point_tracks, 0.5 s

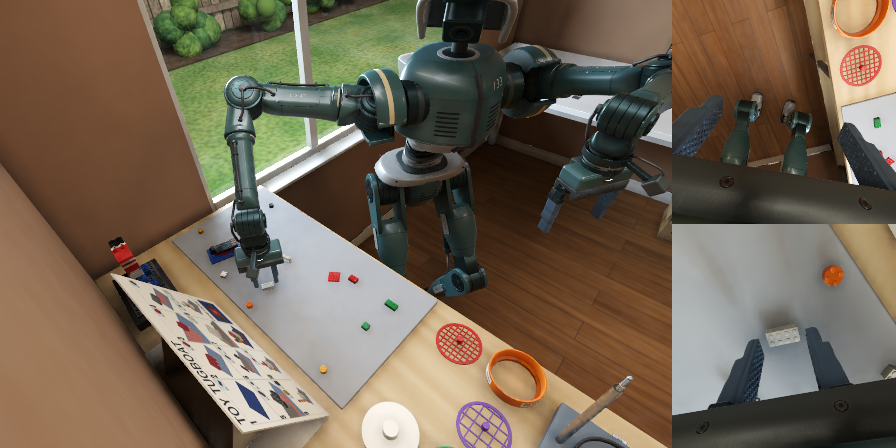R -185 147 962, 4 72 69, -96 22 -18, 41. L 452 -11 698, 4 73 68, -96 22 -18, 110. Base. Camera 797, -4 -73 -68
0: (256.4, 248.2, 0.879)
1: (276.3, 276.0, 0.968)
2: (253.2, 281.8, 0.957)
10: (599.4, 164.7, 0.617)
11: (541.9, 224.8, 0.687)
12: (599.1, 210.0, 0.710)
base: (0.000, 0.000, 0.000)

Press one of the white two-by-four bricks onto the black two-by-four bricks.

0: (257.5, 250.9, 0.886)
1: (277.1, 278.3, 0.974)
2: (254.2, 284.1, 0.963)
10: (599.5, 164.8, 0.617)
11: (541.9, 224.8, 0.687)
12: (599.1, 210.1, 0.710)
